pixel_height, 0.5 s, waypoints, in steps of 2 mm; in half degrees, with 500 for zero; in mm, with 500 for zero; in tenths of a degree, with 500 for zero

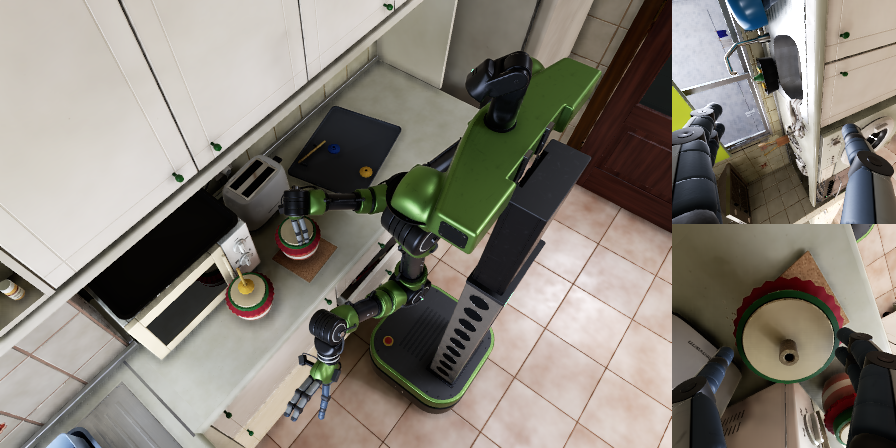R -192 1335 845, 0 100 -1, 37 0 -93, 114, tips 0 -66 146, 12 65 147, -12 65 147. L -131 1280 237, -40 33 -85, 43 89 15, 126, tips 0 75 145, 12 -74 147, -12 -74 147. Base. Camera 2382, -4 84 53, 100 5 0

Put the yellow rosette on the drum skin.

R316199531499517500460t500522499i500479499m500479499 L307412551 B500500500
